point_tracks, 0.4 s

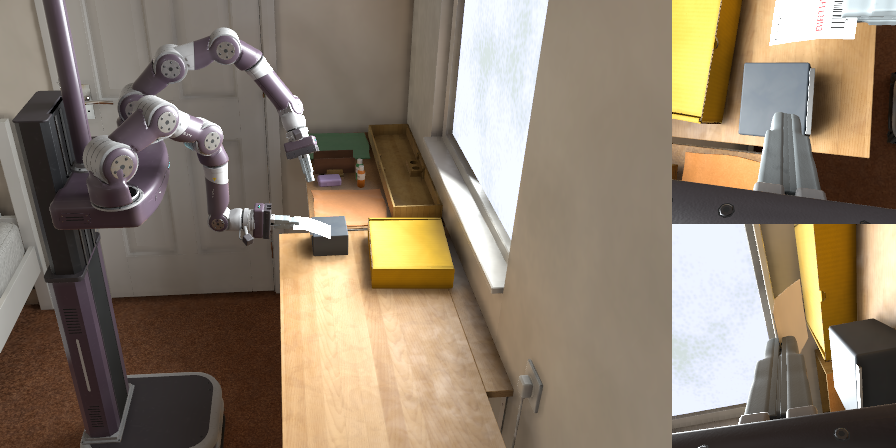R -120 -3 2065, 100 6 4, -7 86 50, 0. L -80 -142 2154, 27 96 4, -95 26 17, 0. Base. Camera 1209, 0 -86 -51
0: (253.7, 219.5, 2.061)
1: (294.5, 218.9, 2.060)
2: (294.2, 224.8, 2.070)
10: (298.3, 139.5, 2.148)
11: (305.9, 178.0, 2.155)
12: (312.0, 176.2, 2.152)
base: (0.000, 0.000, 0.000)

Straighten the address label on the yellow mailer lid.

0: (252.9, 219.1, 2.060)
1: (293.7, 218.3, 2.059)
2: (293.4, 224.7, 2.070)
10: (297.4, 139.1, 2.148)
11: (304.8, 177.7, 2.155)
12: (311.5, 175.8, 2.151)
base: (0.028, 0.000, 0.000)
